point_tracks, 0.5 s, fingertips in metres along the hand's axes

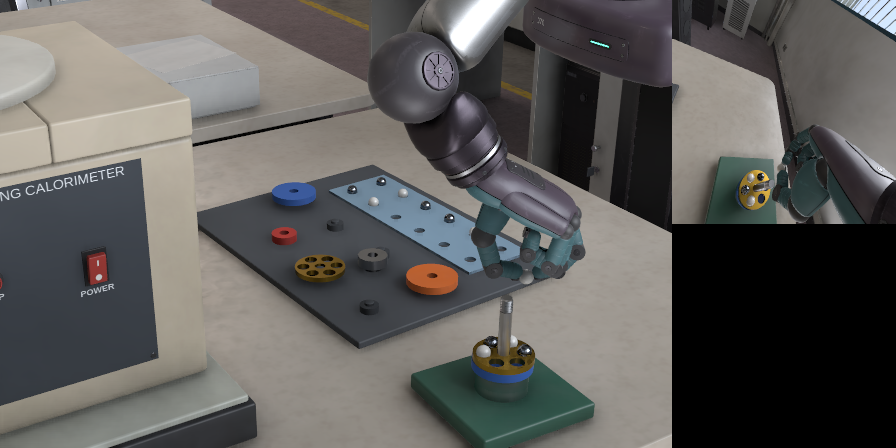R 180 56 1035, 1 90 43, 100 0 -1, 3, tips 18 34 106, 19 58 108, 6 45 62, -10 42 56, -22 42 51. Base. Camera 631, -1 -90 -43
0: (536.5, 164.5, 0.983)
1: (515.1, 283.1, 1.035)
2: (539.3, 283.1, 1.035)
3 thumb: (0.018, 0.034, 0.106)
4 index: (0.019, 0.058, 0.108)
5 middle: (0.006, 0.045, 0.062)
6 ring: (-0.010, 0.042, 0.056)
7 little: (-0.022, 0.042, 0.051)
base: (0.000, 0.000, 0.000)

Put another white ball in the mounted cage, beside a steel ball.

0: (530.2, 234.4, 0.989)
1: (511.0, 349.6, 1.040)
2: (532.2, 349.2, 1.040)
3 thumb: (0.018, 0.039, 0.104)
4 index: (0.020, 0.052, 0.104)
6 ring: (-0.010, 0.042, 0.057)
7 little: (-0.021, 0.041, 0.051)
